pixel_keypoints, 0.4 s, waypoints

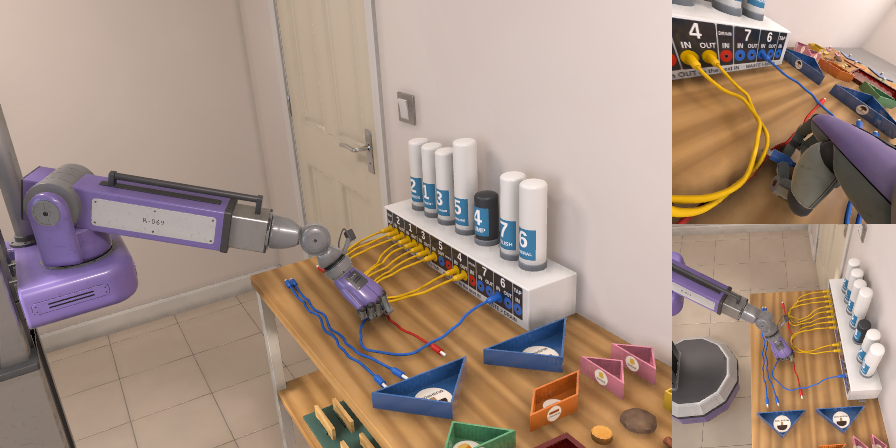R 90 206 1479, 22 76 61, 74 28 -61, 0, tips 18 36 104, 19 58 104, 7 31 72, -8 29 66, -17 31 57. Base. Camera 767, -11 -92 -38

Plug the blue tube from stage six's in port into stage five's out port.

R533539505540594505547598505t501512492i502488493m500501498r500500497l500500500 B500500500
